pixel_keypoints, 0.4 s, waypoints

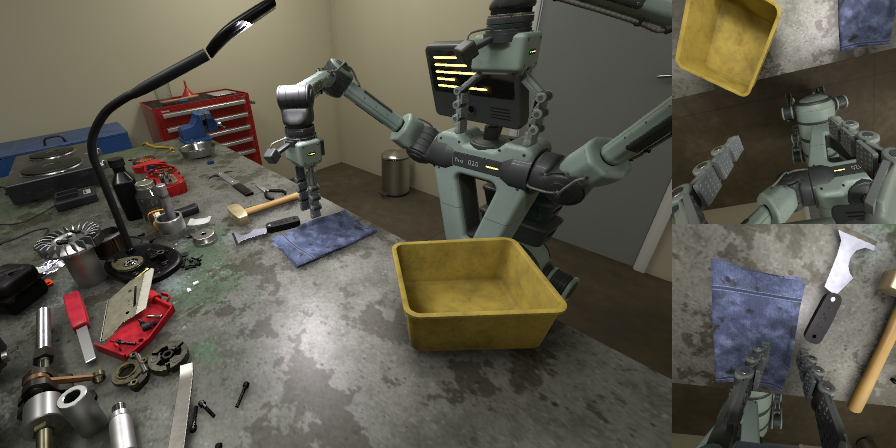R -62 -43 804, 8 87 49, -53 -38 76, 40. L 272 -149 593, 8 87 49, -60 -35 72, 116. Camera 1316, -8 -87 -49

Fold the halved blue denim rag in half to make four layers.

R460392461467475466466462461 L645291536604382513650408587
